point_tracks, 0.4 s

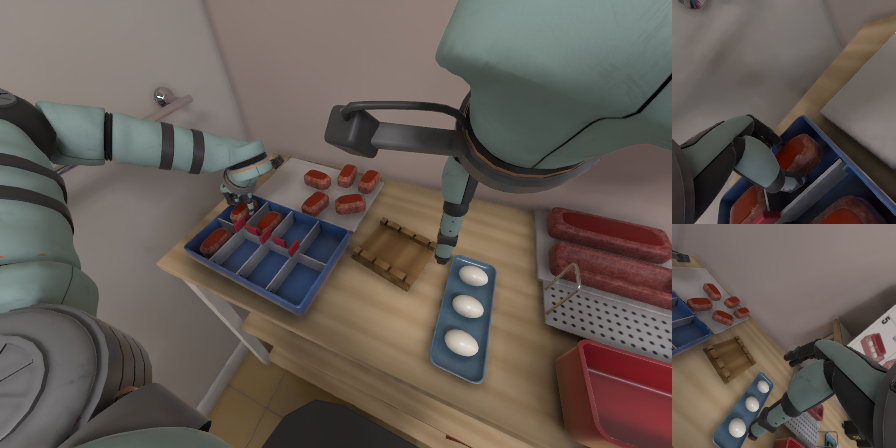R 114 -9 255, 6 67 74, 43 -68 59, 81, tips 13 -10 103, 18 89 104, 3 90 105. L -233 -38 656, 6 67 74, 88 31 -35, 21, tips 13 -15 105, 12 -60 105, 5 -38 54. Base. Head 26 41. Camera 491, -6 -67 -74
0: (503.4, 81.4, 0.167)
1: (442.3, 252.0, 0.226)
2: (460.0, 182.7, 0.285)
3: (0.013, -0.010, 0.103)
4: (0.018, 0.089, 0.104)
5: (0.003, 0.090, 0.105)
10: (224.2, 168.2, 0.568)
11: (248.3, 210.2, 0.649)
12: (235.9, 205.4, 0.664)
13: (0.013, -0.015, 0.105)
14: (0.012, -0.060, 0.105)
15: (0.005, -0.038, 0.054)
base: (0.000, 0.000, 0.000)
head: (0.452, 0.715)

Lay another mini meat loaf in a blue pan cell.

0: (503.7, 81.4, 0.166)
1: (442.4, 252.4, 0.225)
2: (460.1, 182.8, 0.284)
10: (226.0, 172.8, 0.576)
11: (247.3, 212.8, 0.660)
12: (239.6, 209.8, 0.669)
13: (0.014, -0.022, 0.104)
14: (0.013, -0.053, 0.104)
